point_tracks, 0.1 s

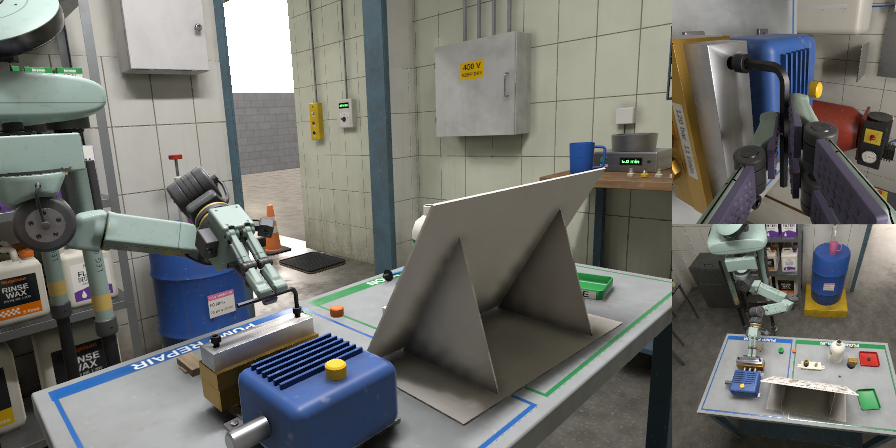R -96 91 669, 58 59 -57, 26 -79 -56, 5. Base. Camera 361, -6 -98 -20
0: (227.3, 236.7, 0.738)
1: (264.4, 294.9, 0.677)
2: (267.6, 281.9, 0.662)
base: (0.000, 0.000, 0.000)

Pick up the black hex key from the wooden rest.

0: (226.6, 236.6, 0.737)
1: (263.0, 299.2, 0.682)
2: (268.5, 278.1, 0.659)
